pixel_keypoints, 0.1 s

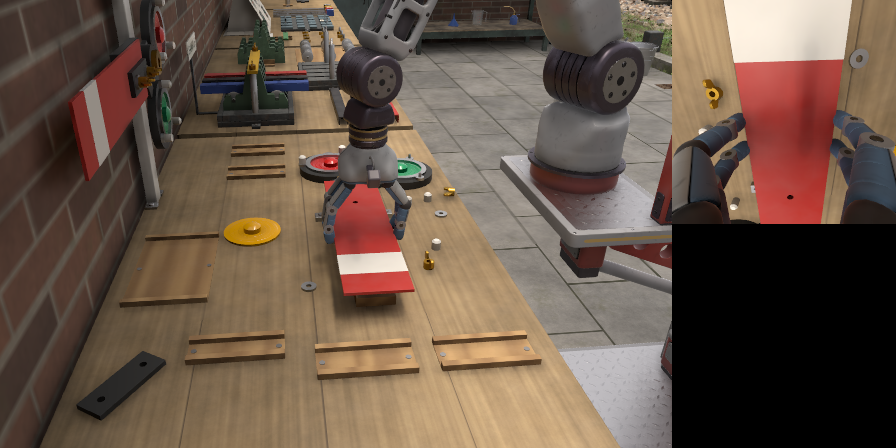R 51 6 983, 1 88 47, -100 5 -7, 94, tips 18 -49 147, 18 61 148, -18 61 148, -18 -48 147. Base. Camera 522, -1 -88 -47

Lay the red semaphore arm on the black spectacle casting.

R532407502560503502501508503t500521498i500461499m500461499r500540492 B500500500
